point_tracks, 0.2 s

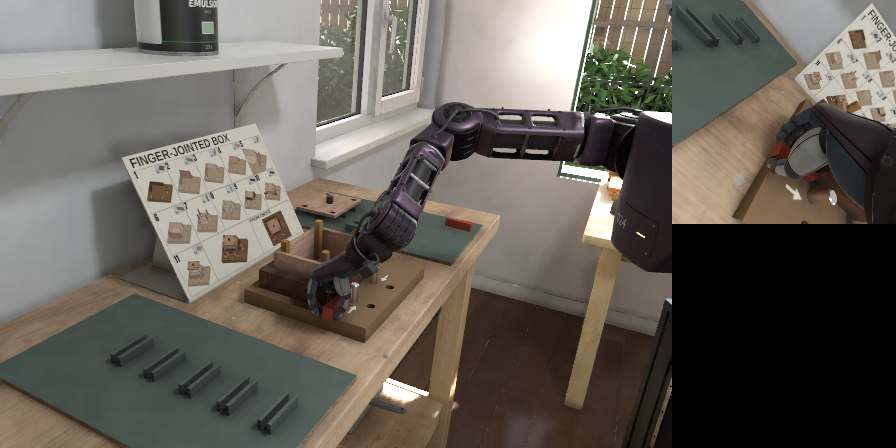R -14 152 978, -5 93 38, -92 -19 35, 26, tips 13 21 105, 20 59 106, 5 59 105, -8 35 53, -18 33 49. Base. Camera 549, 5 -93 -37
0: (330.5, 247.5, 0.933)
1: (338.9, 312.6, 0.970)
2: (315.3, 306.1, 0.986)
3: (0.013, 0.021, 0.105)
4: (0.020, 0.059, 0.106)
5: (0.005, 0.059, 0.105)
6: (-0.008, 0.035, 0.053)
7: (-0.018, 0.033, 0.049)
base: (0.000, 0.000, 0.000)

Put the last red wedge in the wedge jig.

0: (327.9, 250.4, 0.918)
1: (337.6, 315.8, 0.957)
2: (312.6, 310.8, 0.968)
4: (0.019, 0.059, 0.106)
5: (0.005, 0.058, 0.105)
6: (-0.008, 0.035, 0.055)
7: (-0.018, 0.033, 0.050)
